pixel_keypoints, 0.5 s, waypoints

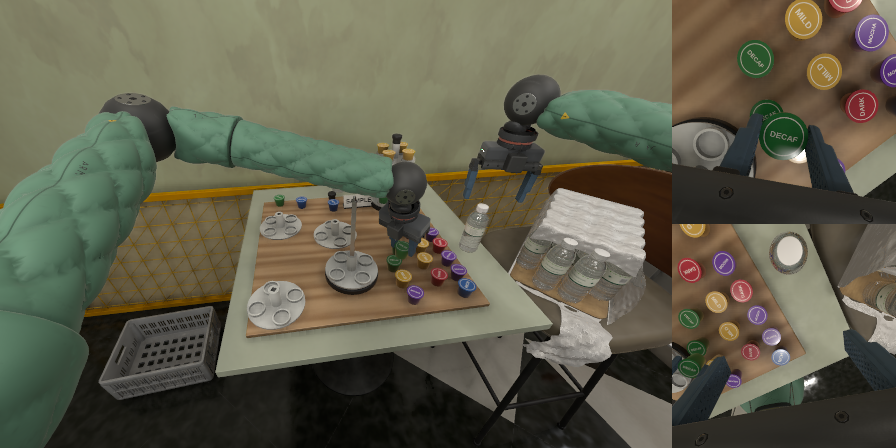R 377 -70 640, 0 81 59, 99 8 -11, 110. L 174 59 695, 17 67 72, 72 41 -55, 41. Base. Camera 566, 0 -81 -59

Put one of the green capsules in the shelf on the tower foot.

R675382500627452500684458500 L544516405553565439531558411 B500500500
